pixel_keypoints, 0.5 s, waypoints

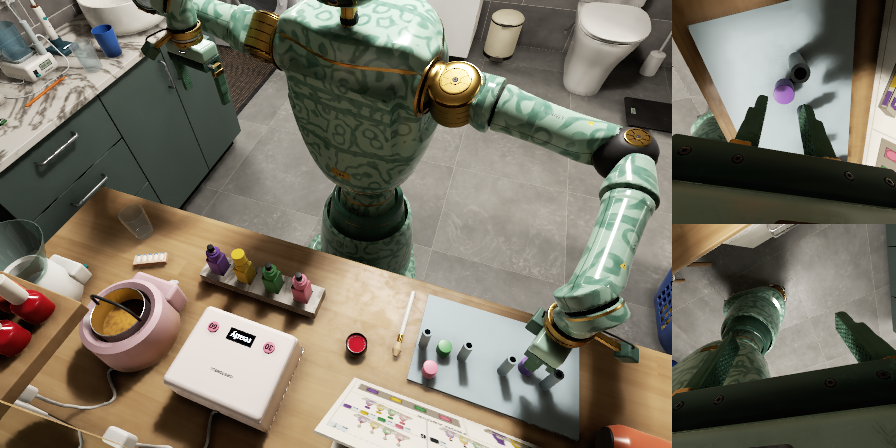R -304 -310 918, 4 61 79, -84 -41 36, 110. L 367 240 717, 5 62 79, -70 58 -41, 37. Base. Camera 805, -4 -61 -79

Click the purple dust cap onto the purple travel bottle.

R353226500 L715672559683723552697692551 B500500500
